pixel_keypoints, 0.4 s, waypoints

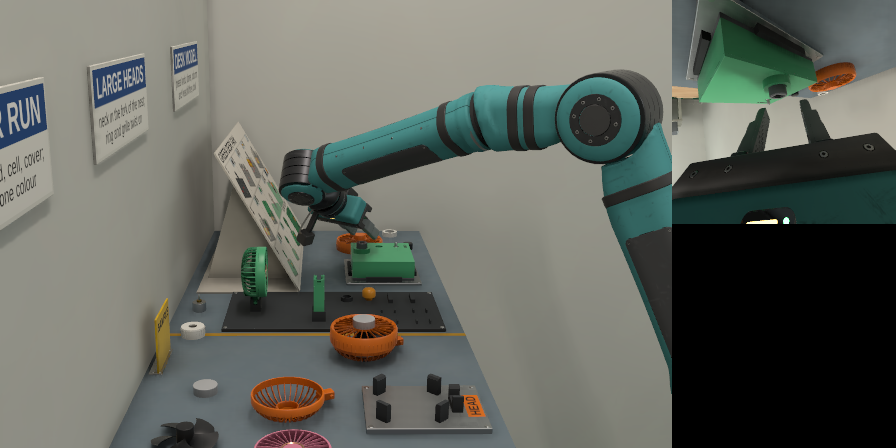R 53 13 1597, 49 43 76, -78 -16 60, 42. Base. Camera 509, 1 -97 -26

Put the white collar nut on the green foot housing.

R536435531559476547527473532 B500500500
